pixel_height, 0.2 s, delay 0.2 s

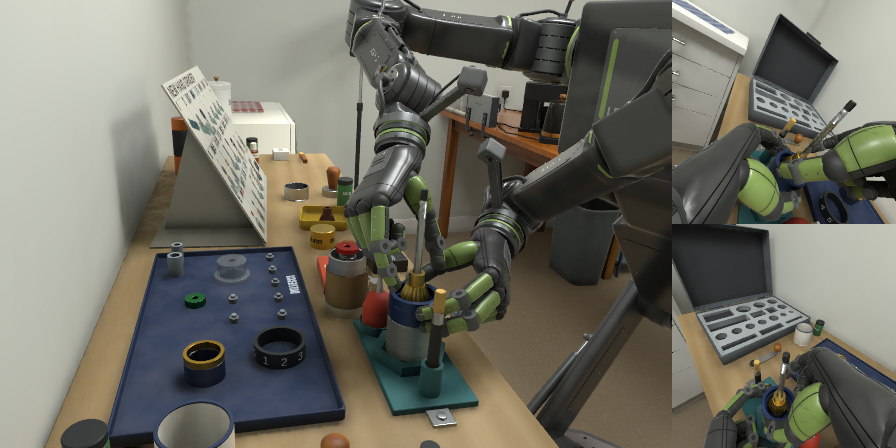R 91 235 503, 34 87 -36, -72 0 -69, 40, tips 15 9 125, 15 84 125, 6 44 74, -10 40 65, -22 39 60. L 97 275 501, -89 37 -27, -29 -1 96, 47, tips 15 -16 124, 24 -78 125, 7 -79 125, -10 -43 56, -22 -42 50. Base. Camera 350, 1 35 94, 100 -3 0

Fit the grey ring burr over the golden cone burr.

R410234145500500500499t500500500i500500500m500500500r500500501l501500500 L416302074500500500485t501469492i499517497m499517495r500501500l500500500 B500500500
